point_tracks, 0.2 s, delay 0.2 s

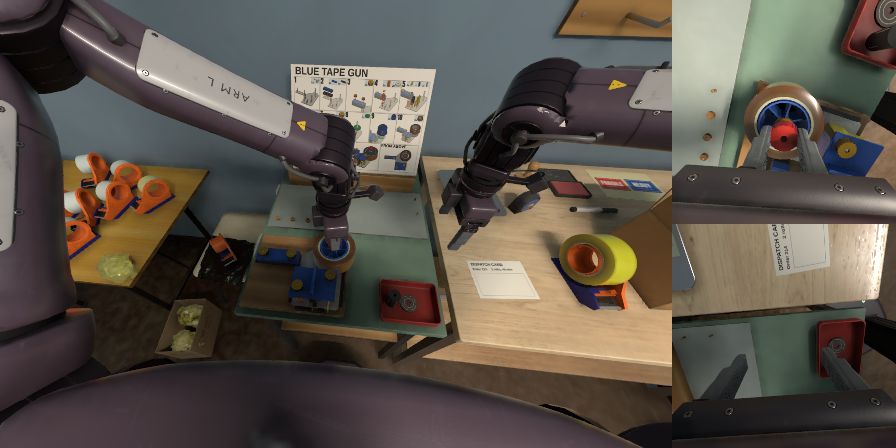R 255 5 504, 0 61 79, -10 79 -60, 90. L -5 37 554, 0 60 80, 12 79 -60, 30. Base. Head 6 53. Camera 1437, 0 -60 -80
0: (474.9, 185.9, 0.408)
1: (443.6, 207.1, 0.537)
2: (453.9, 246.2, 0.470)
10: (332.6, 205.9, 0.459)
11: (334.3, 246.8, 0.539)
12: (331.9, 229.9, 0.569)
base: (0.000, 0.000, 0.000)
head: (0.099, 0.918)

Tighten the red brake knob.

0: (474.8, 185.9, 0.408)
1: (443.6, 207.0, 0.537)
2: (453.8, 246.2, 0.470)
10: (332.6, 206.0, 0.459)
11: (326.6, 243.1, 0.546)
12: (339.4, 233.4, 0.563)
head: (0.101, 0.918)
